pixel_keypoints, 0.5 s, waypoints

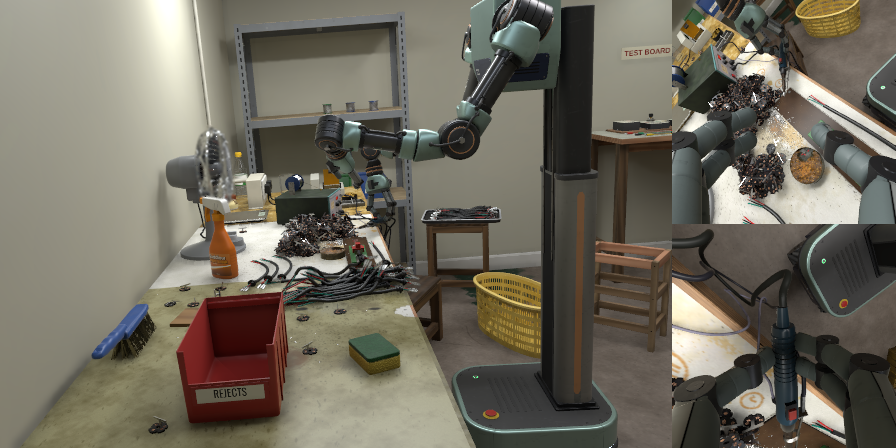R 163 -23 2036, 19 98 -1, 78 -15 -60, 13, tips 0 -15 144, 12 15 146, -12 15 147. L 36 -129 1669, 22 41 88, 67 60 -44, 46, tips 0 32 146, 12 -31 146, -12 -31 147. Base. Camera 502, -7 -97 -23

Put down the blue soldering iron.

R529453464533507463538506467t500532481i500473486m500472486 L503399499518440500505422498t500501500i500501500m500500500
